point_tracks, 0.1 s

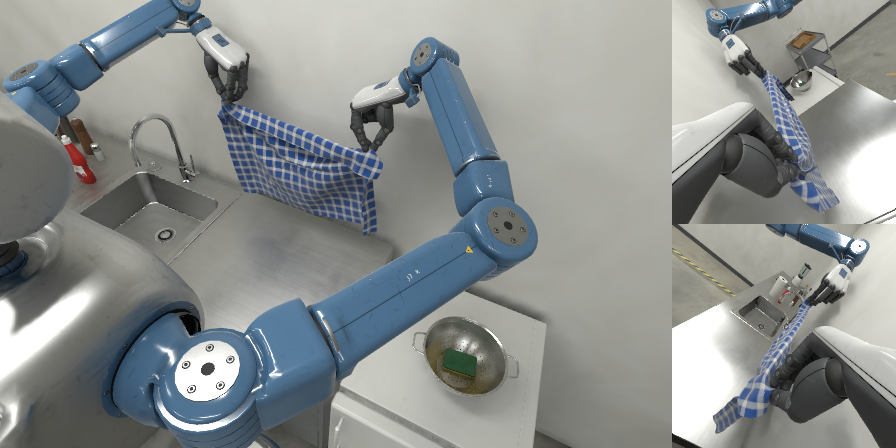R 86 -220 1025, -4 68 73, -90 -35 27, 0, tips 21 47 175, 35 66 177, 11 68 177, -14 61 79, -31 60 72. L -326 -389 1167, -3 70 72, -90 -34 29, 0, tips 23 -50 175, 34 -66 177, 8 -63 175, -14 -61 79, -31 -60 72. Camera 1149, 3 -69 -72
0: (371.3, 102.1, 0.937)
1: (369.8, 143.5, 1.022)
2: (363.0, 141.4, 1.028)
3: (0.021, 0.047, 0.175)
4: (0.035, 0.066, 0.177)
5: (0.011, 0.068, 0.177)
6: (-0.014, 0.061, 0.079)
7: (-0.031, 0.060, 0.072)
10: (222.8, 58.8, 1.081)
11: (227.4, 97.0, 1.170)
12: (232.6, 98.5, 1.164)
13: (0.023, -0.050, 0.175)
14: (0.034, -0.066, 0.177)
15: (0.008, -0.063, 0.175)
16: (-0.014, -0.061, 0.079)
17: (-0.031, -0.060, 0.072)

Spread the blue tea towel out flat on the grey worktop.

0: (371.4, 102.1, 0.937)
1: (369.9, 143.5, 1.022)
2: (363.1, 141.4, 1.027)
3: (0.025, 0.077, 0.165)
4: (0.029, 0.054, 0.171)
5: (0.007, 0.056, 0.169)
10: (222.8, 58.7, 1.081)
11: (227.3, 96.9, 1.170)
12: (232.6, 98.5, 1.164)
13: (0.025, -0.076, 0.165)
14: (0.029, -0.054, 0.171)
15: (0.007, -0.054, 0.169)
17: (-0.030, -0.059, 0.072)
